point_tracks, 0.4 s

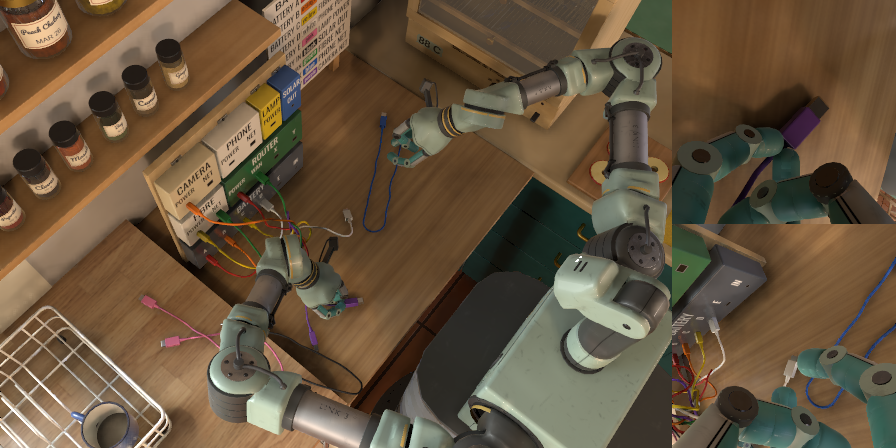R 116 -162 1365, -64 20 74, 73 47 51, 28, tips 0 29 102, 17 9 147, -16 9 147. L 12 168 1388, 45 45 77, 89 -28 -36, 13, tips 0 -28 102, 11 -3 146, -4 -1 143. Base. Camera 1333, 2 -45 -89
0: (434.7, 127.4, 1.276)
1: (383.0, 138.9, 1.353)
2: (398.9, 151.1, 1.377)
3: (0.000, 0.029, 0.102)
4: (0.017, 0.009, 0.147)
5: (-0.016, 0.009, 0.147)
10: (313.4, 280.9, 1.296)
11: (347.4, 300.8, 1.383)
12: (333.6, 304.4, 1.394)
13: (0.000, -0.028, 0.102)
14: (0.011, -0.003, 0.146)
15: (-0.004, -0.001, 0.143)
base: (0.000, 0.000, 0.000)

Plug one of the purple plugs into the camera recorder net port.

0: (434.7, 127.3, 1.276)
1: (383.0, 138.8, 1.353)
2: (398.9, 151.0, 1.377)
5: (-0.016, 0.010, 0.147)
10: (313.3, 280.8, 1.296)
11: (347.3, 300.8, 1.383)
12: (333.6, 304.4, 1.394)
13: (0.000, -0.028, 0.101)
14: (0.000, -0.001, 0.140)
15: (0.014, -0.002, 0.132)
